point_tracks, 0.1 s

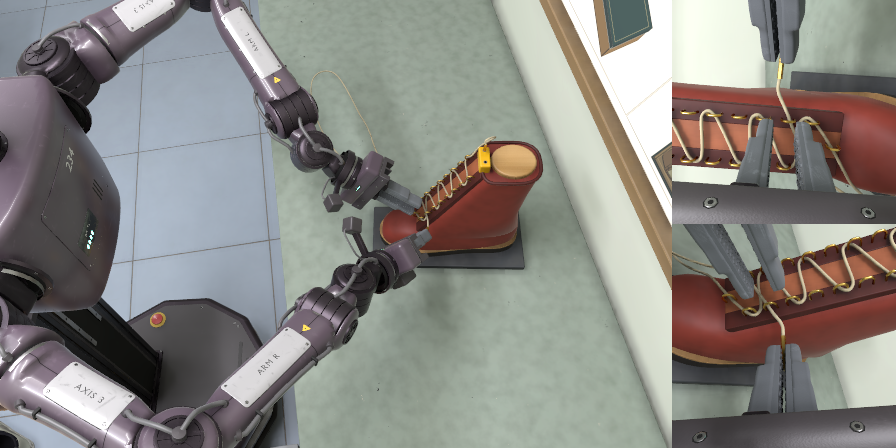R 153 25 1077, 62 -38 69, 60 -33 -73, 2. L 138 -36 1114, 87 44 22, -42 44 79, 16. Base. Camera 1103, -8 -51 -86
0: (382.5, 265.5, 0.995)
1: (416.4, 238.8, 1.085)
2: (425.3, 234.9, 1.069)
10: (353.8, 173.8, 1.087)
11: (405.2, 208.0, 1.128)
12: (415.4, 198.9, 1.099)
base: (0.000, 0.000, 0.000)

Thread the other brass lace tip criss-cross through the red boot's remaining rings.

0: (382.8, 261.0, 0.983)
1: (415.7, 238.8, 1.078)
2: (424.6, 236.1, 1.064)
10: (356.2, 179.3, 1.074)
11: (407.7, 215.8, 1.112)
12: (418.0, 206.7, 1.083)
